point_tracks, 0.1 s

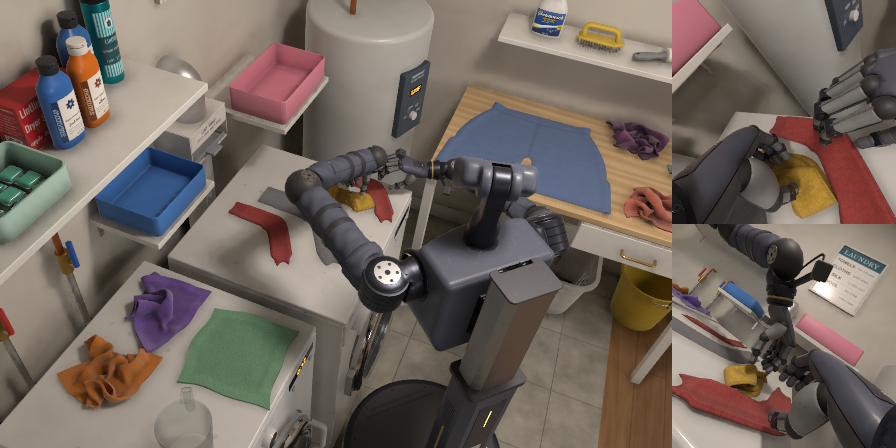R 166 -138 2003, -76 43 49, -65 -56 -51, 41, tips 15 19 124, 21 76 125, 4 75 125, -13 76 122, -28 77 109. L 73 -119 1973, -4 72 69, 43 64 -64, 32, tips 15 -23 124, 21 -71 125, 4 -70 125, -13 -71 122, -28 -73 109. Base. Camera 2224, 6 -70 -71
0: (416.0, 163.0, 1.944)
1: (391.5, 186.2, 2.019)
2: (380.0, 175.0, 1.987)
3: (0.015, 0.019, 0.124)
4: (0.021, 0.076, 0.125)
5: (0.004, 0.075, 0.125)
6: (-0.013, 0.076, 0.122)
7: (-0.028, 0.077, 0.109)
10: (360.3, 156.1, 1.890)
11: (361.4, 190.7, 1.956)
12: (354.1, 181.0, 1.990)
13: (0.015, -0.023, 0.124)
14: (0.021, -0.071, 0.125)
15: (0.004, -0.070, 0.125)
16: (-0.013, -0.071, 0.122)
17: (-0.028, -0.073, 0.109)
base: (0.000, 0.000, 0.000)

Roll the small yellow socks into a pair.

0: (416.0, 163.1, 1.944)
1: (391.5, 186.2, 2.019)
2: (380.1, 175.0, 1.987)
7: (-0.028, 0.078, 0.109)
10: (363.9, 159.1, 1.875)
11: (363.2, 192.6, 1.949)
12: (354.6, 180.3, 1.981)
13: (0.015, -0.019, 0.124)
14: (0.021, -0.074, 0.125)
15: (0.004, -0.074, 0.125)
16: (-0.013, -0.074, 0.122)
17: (-0.028, -0.076, 0.109)
